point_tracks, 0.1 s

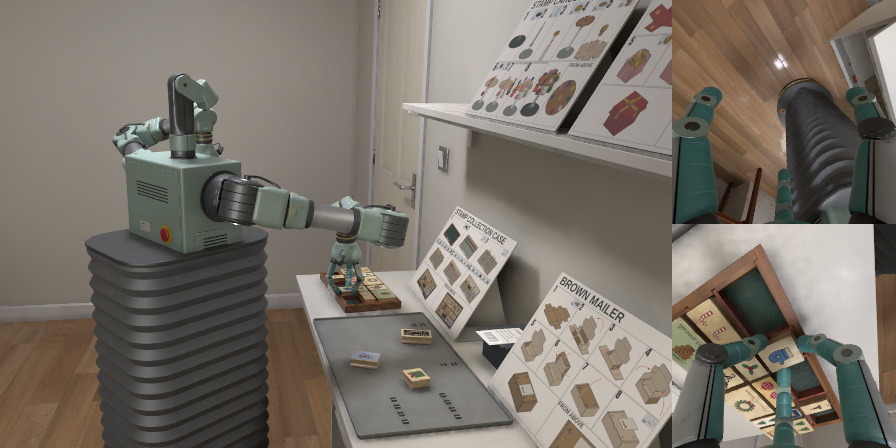R 30 193 1839, 0 96 26, -73 -18 65, 39, tips 0 -30 147, 22 12 146, -24 14 147. L -427 -116 1990, -1 97 25, 100 -1 9, 142, tips 0 82 147, 71 -41 147, -71 -41 147. Base. Camera 1507, 2 -97 -25
0: (345.1, 249.2, 1.807)
1: (352.3, 289.5, 1.819)
2: (337.8, 284.7, 1.858)
3: (0.000, -0.030, 0.147)
4: (0.022, 0.012, 0.146)
5: (-0.024, 0.014, 0.147)
10: (202.8, 150.8, 1.960)
11: (229.3, 187.3, 1.997)
12: (178.9, 187.5, 1.982)
13: (0.000, 0.082, 0.147)
14: (0.071, -0.041, 0.147)
15: (-0.071, -0.041, 0.147)
base: (0.000, 0.000, 0.000)

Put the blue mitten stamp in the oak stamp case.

0: (345.1, 249.1, 1.807)
1: (352.1, 289.4, 1.820)
2: (338.0, 284.7, 1.857)
4: (0.022, 0.013, 0.146)
5: (-0.024, 0.013, 0.147)
10: (202.8, 150.8, 1.960)
11: (229.3, 187.4, 1.997)
12: (178.9, 187.5, 1.982)
